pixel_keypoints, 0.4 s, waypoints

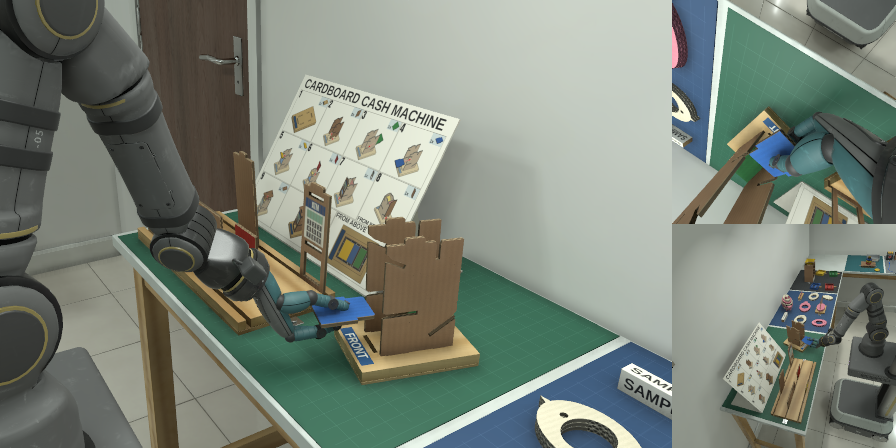R 5 109 831, 95 -4 29, -7 93 37, 2, tips 13 32 105, 18 47 106, 4 48 106. Base. Camera 473, 3 -92 -38

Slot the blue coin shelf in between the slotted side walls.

R412638499506616504505634502t500505498i500496499m500499500 B500500500
